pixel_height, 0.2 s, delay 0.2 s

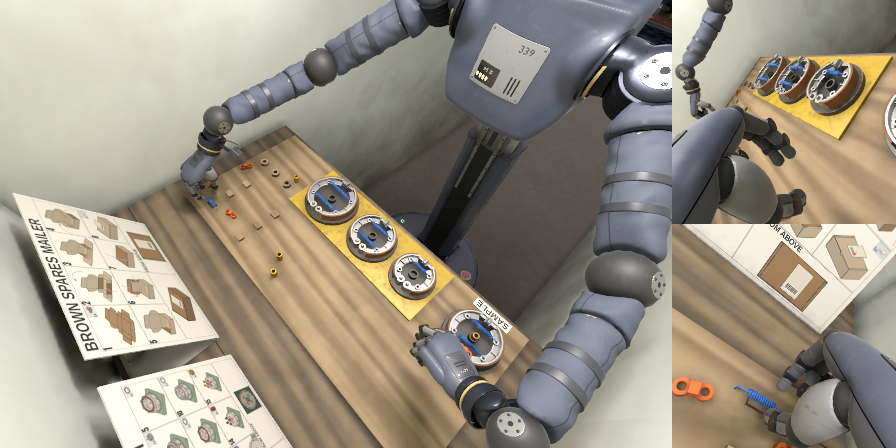R -346 743 587, 0 100 0, -75 0 -66, 10, tips 15 29 125, 15 64 126, 6 43 75, -10 40 66, -21 39 60. L 203 656 134, -17 97 17, 24 21 -95, 31, tips 15 -24 124, 24 -70 125, 7 -70 126, -10 -40 66, -22 -39 60. Base. Camera 800, 3 83 55, 100 -3 0

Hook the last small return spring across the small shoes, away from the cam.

R209199037500499500501t500500500i500501500m500500500r500500500l500500500 L428354144500500500499t500500500i500501500m500500500r500500499l500500500 B500500500
